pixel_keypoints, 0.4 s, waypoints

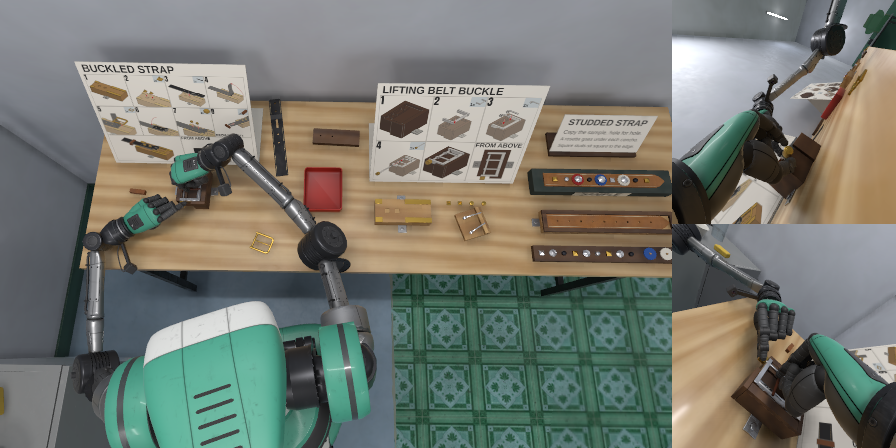R -406 -98 1155, -26 32 91, -95 11 -30, 0, tips 21 44 80, 17 50 125, 6 43 74, -10 40 66, -22 39 60. L -431 -49 1157, 62 -44 65, -63 21 74, 11, tips 16 -29 124, 15 -65 125, 7 -45 63, -10 -42 56, -22 -42 51. Base. Camera 1149, 1 -28 -96

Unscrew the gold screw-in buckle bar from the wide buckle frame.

R349417502356445502349446502t500500500i499504500m500500501r500500500l500499500 L309499482340474498349471499t500502500i500498500m500503508r500501506l501503507 B500500500
